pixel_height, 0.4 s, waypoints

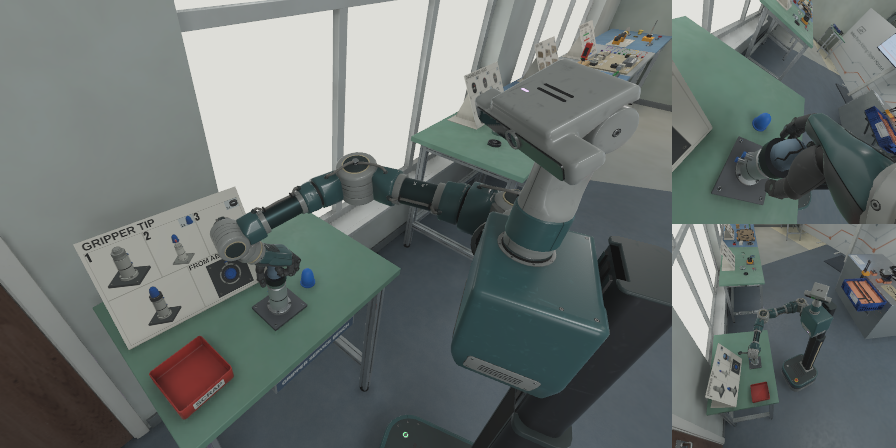R -147 707 650, 1 100 0, 80 0 60, 68, tips 15 5 124, 24 88 125, 6 88 125, -10 40 66, -21 39 60. Base. Camera 844, 1 63 78, 100 -1 0

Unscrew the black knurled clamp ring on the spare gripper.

R276275137500499501478t500512500i500488500m500488500r500500499l500500500 B500500500
